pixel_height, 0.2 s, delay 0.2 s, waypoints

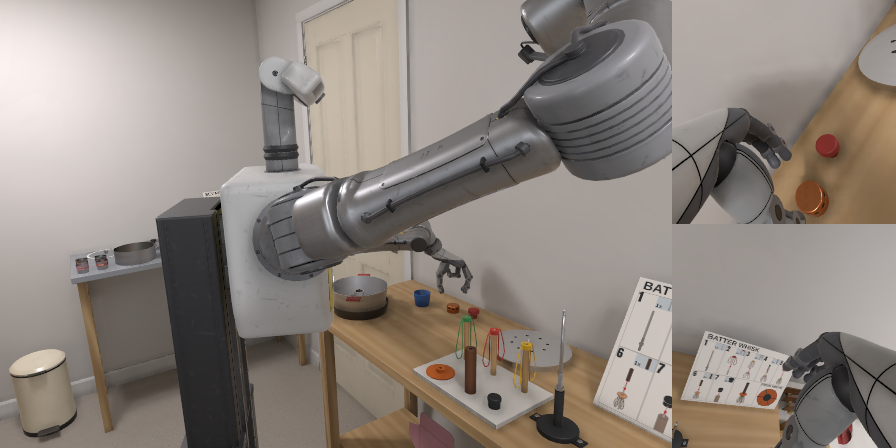R 423 72 718, 0 100 0, 100 0 8, 104, tips 9 -10 133, 25 112 135, 7 113 135, -11 113 131. L 360 563 1431, 0 100 0, -100 0 -8, 57, tips 13 -14 134, 26 -87 136, 7 -87 136, -11 -43 72. Base. Camera 643, -1 22 98, 100 5 0

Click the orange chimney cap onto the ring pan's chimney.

R608153571500500500500 L452300036500499500488t501495500i500507500m500507500r500500500 B500500500
